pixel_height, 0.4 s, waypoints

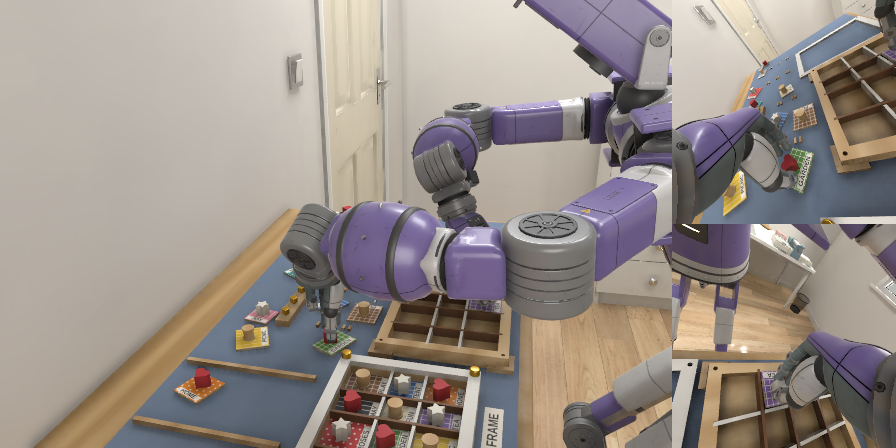R 226 477 870, -4 100 6, 61 7 -79, 7, tips 15 34 125, 24 55 126, 6 55 125, -10 43 56. L -30 489 805, 0 100 0, 3 0 -100, 31, tips 15 -24 124, 24 -69 125, 6 -70 125, -10 -40 66. Base. Camera 531, -2 37 93, 100 5 0

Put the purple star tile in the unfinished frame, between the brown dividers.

R482296044490500496493t501516495i498493497m500493498r500499500 L330328037500499500499t500500500i500500500m500500500r500500500 B500500500
